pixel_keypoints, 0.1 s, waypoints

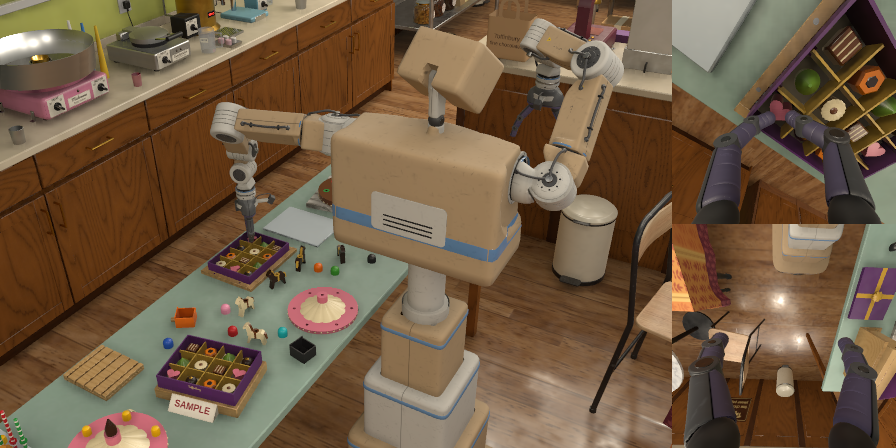R 548 -233 1969, 3 85 53, -85 -26 45, 126, tips 0 -74 146, 0 74 147. L -269 39 2300, 3 85 53, 24 51 -83, 11, tips 0 9 146, 0 -18 146. Base. Camera 1298, -3 -84 -54

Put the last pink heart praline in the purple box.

R707307500728378500675362500 L411467499415519501413513498t500503500i500504499 B500500500
